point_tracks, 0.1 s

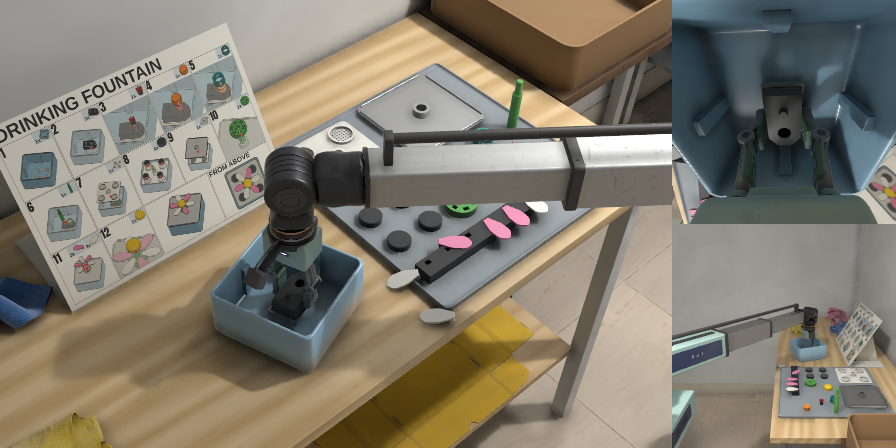R -62 100 1386, 0 69 72, -88 -35 33, 39. Base. Camera 1109, 0 -69 -72
0: (291.3, 235.3, 1.299)
1: (310.7, 296.9, 1.376)
2: (276.9, 282.2, 1.396)
base: (0.000, 0.000, 0.000)

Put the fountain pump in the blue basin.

0: (291.2, 236.4, 1.300)
1: (313.7, 298.9, 1.376)
2: (274.1, 281.8, 1.399)
